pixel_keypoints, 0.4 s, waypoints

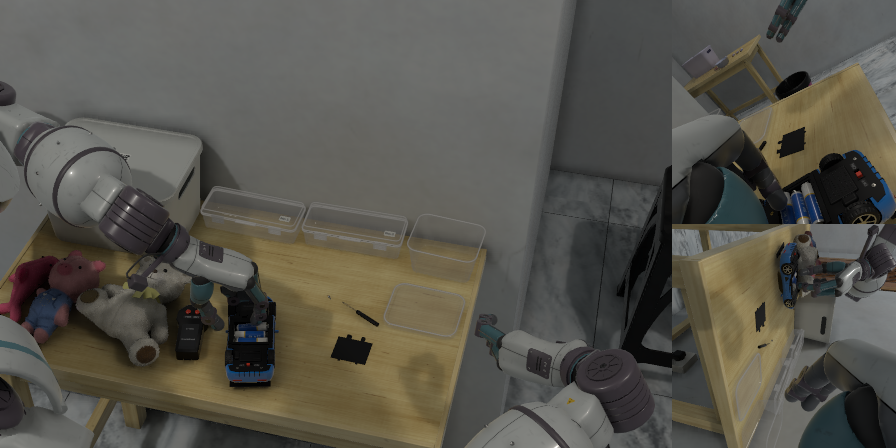R 301 176 1687, 25 -17 95, -96 -19 21, 119, tips 21 -14 152, 29 128 154, 6 130 155. L -162 154 1827, 12 73 67, -99 14 3, 24, tips 21 -27 153, 22 -89 154, 9 -54 89. Camera 1388, 0 -75 -66

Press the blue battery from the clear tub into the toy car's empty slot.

R691707501743687501652659501t500500500i500502500m500499500 L390567504385646504415642505t500500500i499498501m500500503
